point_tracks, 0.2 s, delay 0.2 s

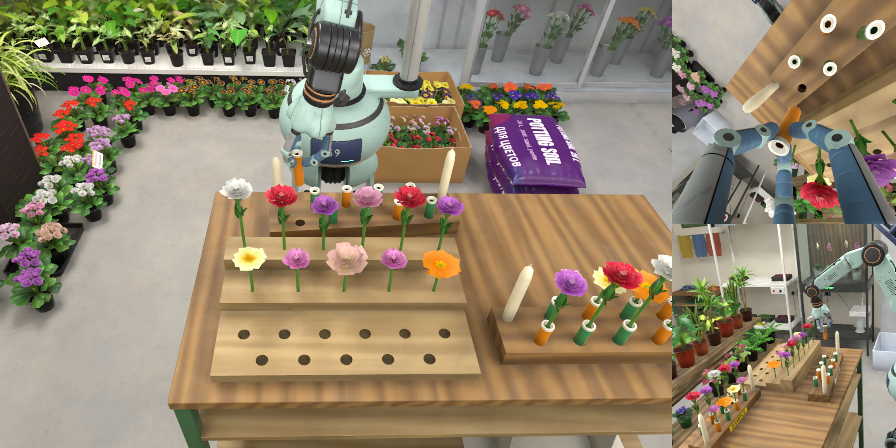R -75 -134 1010, -29 63 72, 32 77 -55, 15, tips 0 -15 146, 13 8 146, -14 9 146. Base. Camera 820, 3 -73 -69
0: (312.9, 109.8, 0.923)
1: (295.3, 150.8, 1.020)
2: (300.2, 163.0, 1.001)
3: (0.000, -0.015, 0.146)
4: (0.013, 0.008, 0.146)
5: (-0.014, 0.009, 0.146)
base: (0.000, 0.000, 0.000)

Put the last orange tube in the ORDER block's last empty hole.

0: (313.8, 143.2, 0.973)
1: (298.0, 180.4, 1.068)
2: (299.8, 187.7, 1.056)
3: (0.000, -0.004, 0.141)
4: (0.000, 0.000, 0.138)
5: (0.000, -0.001, 0.137)
